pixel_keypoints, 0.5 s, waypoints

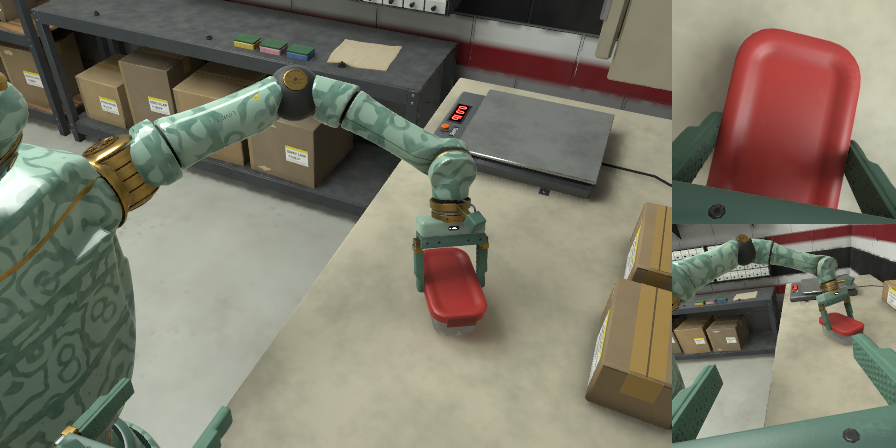R -168 185 613, 37 -48 79, 93 15 -34, 110. L 203 103 1072, 6 96 28, -100 8 -6, 97. Camera 1715, -1 -76 -65

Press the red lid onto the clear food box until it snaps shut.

R256891500285748500391796501 L613486496583587497642580497
